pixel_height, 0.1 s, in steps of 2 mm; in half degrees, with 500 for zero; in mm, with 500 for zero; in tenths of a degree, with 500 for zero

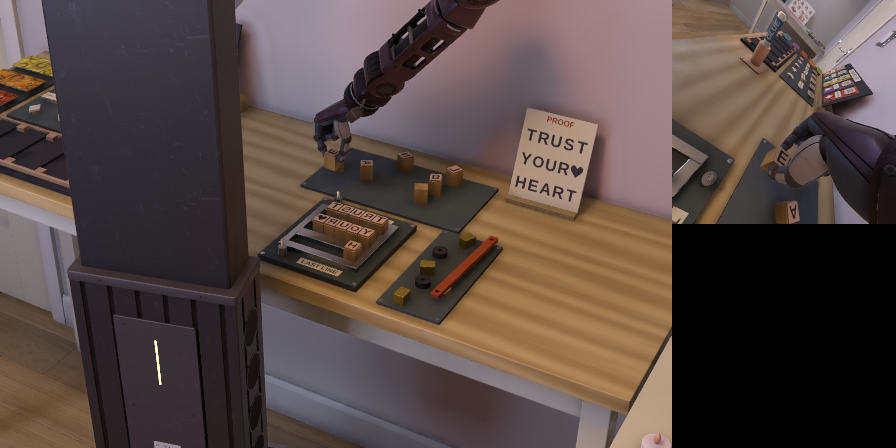R -12 957 1752, 0 100 1, -82 0 57, 10, tips 13 23 104, 13 54 105, 5 38 53, -8 35 48, -18 34 43. Base. Camera 1858, 0 53 85, 100 1 0

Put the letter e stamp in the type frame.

R332164451499463500490t501515495i502486495m500500500r500500500l500501500 B500500500
